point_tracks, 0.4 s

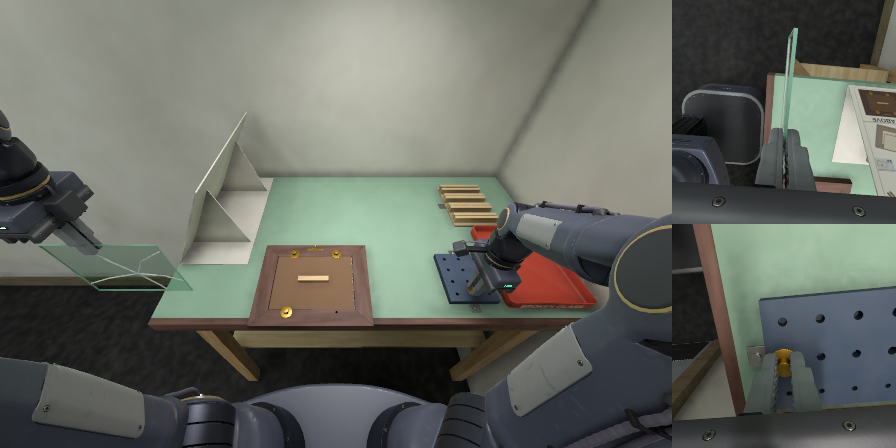R 339 154 603, 0 69 72, 0 -72 69, 11. L -434 39 436, 0 70 72, 0 -72 70, 2. Base. Head 0 46. Camera 1452, 0 -70 -72
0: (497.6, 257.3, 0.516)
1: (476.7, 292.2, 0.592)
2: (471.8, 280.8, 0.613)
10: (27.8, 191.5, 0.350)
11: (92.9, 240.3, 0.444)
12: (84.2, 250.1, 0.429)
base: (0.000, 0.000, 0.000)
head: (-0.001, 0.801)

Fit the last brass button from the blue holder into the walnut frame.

0: (467.9, 255.7, 0.487)
1: (449.2, 290.5, 0.567)
2: (446.5, 282.7, 0.581)
10: (27.3, 191.2, 0.350)
11: (92.4, 240.5, 0.443)
12: (84.5, 249.4, 0.429)
head: (0.002, 0.800)
